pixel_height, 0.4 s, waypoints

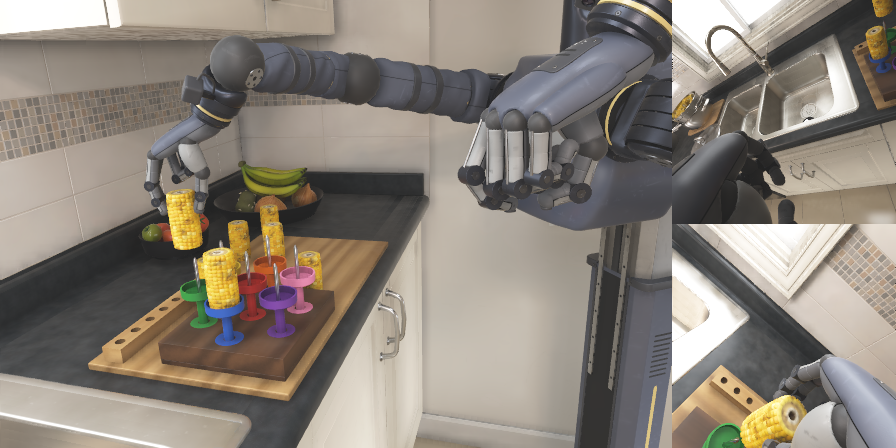R -239 202 761, 0 100 0, -97 0 23, 35, tips 15 22 124, 24 72 125, 5 73 125, -10 42 56, -22 42 51. L 145 130 401, 0 100 0, 100 0 9, 6, tips 17 -32 106, 18 -63 108, 7 -43 74, -10 -40 66, -22 -39 60. Base. Camera 437, -2 31 95, 100 6 0

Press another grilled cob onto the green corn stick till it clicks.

R186203240500500500485t502527492i498485496m500486495r500501500l500500500 L528215307500500500499t500500500i500500500m500500500r500500500l500500499 B500500500
